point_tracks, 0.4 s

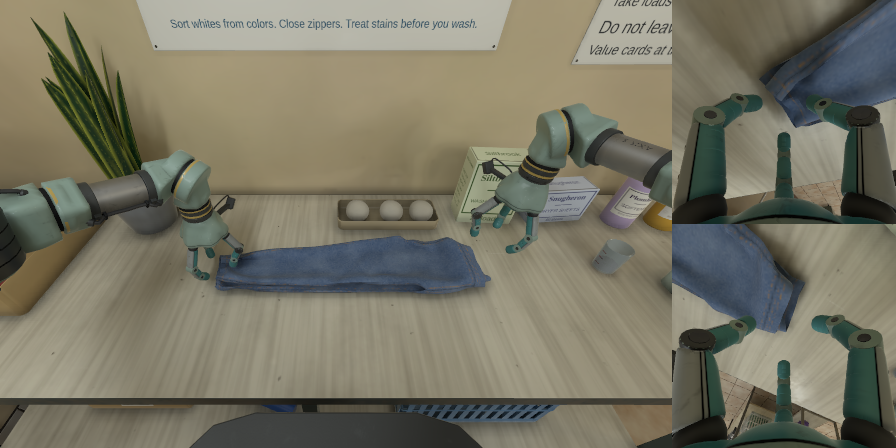R 348 21 664, -14 74 66, 99 12 7, 71, tips 0 -44 146, 38 22 147, -38 22 147. L -279 91 705, -3 74 67, 99 -5 9, 57, tips 0 37 147, 31 -18 147, -31 -18 147. Base. Head 0 42. Camera 1447, 0 -74 -67
0: (524.1, 187.9, 0.585)
1: (474.1, 230.0, 0.661)
2: (513.8, 234.9, 0.667)
3: (0.000, -0.044, 0.146)
4: (0.038, 0.022, 0.147)
5: (-0.038, 0.022, 0.147)
10: (201.2, 223.8, 0.625)
11: (232.0, 261.0, 0.709)
12: (198.0, 263.1, 0.702)
13: (0.000, 0.037, 0.147)
14: (0.031, -0.018, 0.147)
15: (-0.031, -0.018, 0.147)
base: (0.000, 0.000, 0.000)
head: (0.001, 0.732)

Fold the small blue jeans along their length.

0: (524.1, 187.9, 0.585)
1: (474.0, 230.0, 0.661)
2: (513.9, 235.0, 0.667)
3: (0.000, -0.044, 0.147)
10: (201.0, 230.9, 0.637)
11: (234.0, 266.1, 0.720)
12: (200.9, 269.3, 0.716)
14: (0.032, -0.019, 0.147)
15: (-0.032, -0.018, 0.147)
